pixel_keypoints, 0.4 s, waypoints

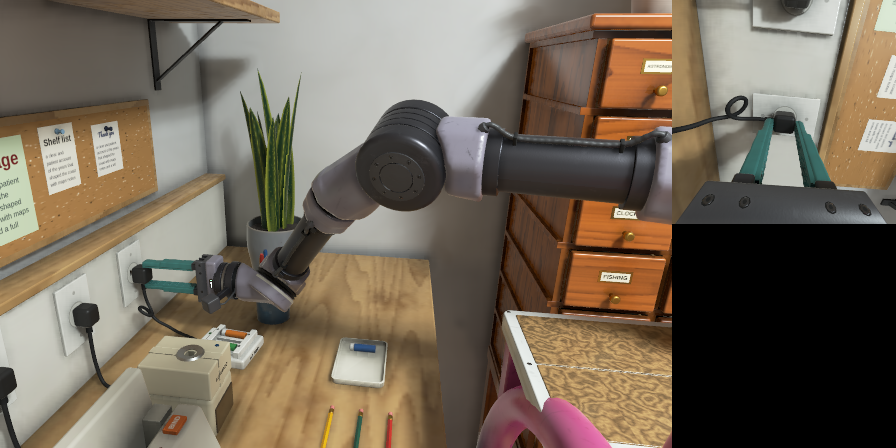R -348 95 898, -99 -5 14, 1 -95 -31, 31. Camera 508, 1 -95 -32

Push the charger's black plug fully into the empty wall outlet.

R367577502308586500306555503
